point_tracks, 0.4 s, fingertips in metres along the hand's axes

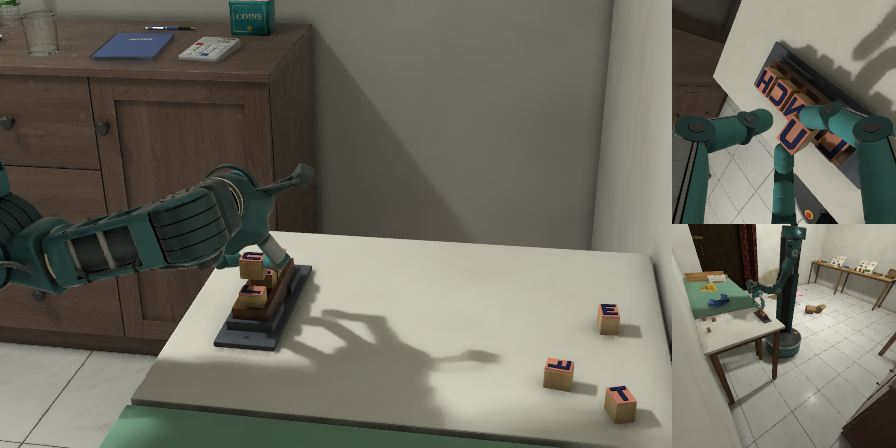R -103 32 1214, 15 41 90, -12 91 -39, 29, tips 0 -20 150, 21 12 152, -21 12 152. Base. Camera 642, -3 -90 -43
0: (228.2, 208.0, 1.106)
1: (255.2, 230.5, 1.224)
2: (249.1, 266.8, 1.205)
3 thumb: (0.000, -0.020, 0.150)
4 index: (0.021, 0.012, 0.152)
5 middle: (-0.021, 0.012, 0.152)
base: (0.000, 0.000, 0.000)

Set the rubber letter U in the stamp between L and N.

0: (233.1, 222.6, 1.112)
1: (258.6, 249.1, 1.227)
2: (254.4, 274.3, 1.213)
4 index: (0.015, 0.009, 0.149)
5 middle: (-0.015, 0.009, 0.149)
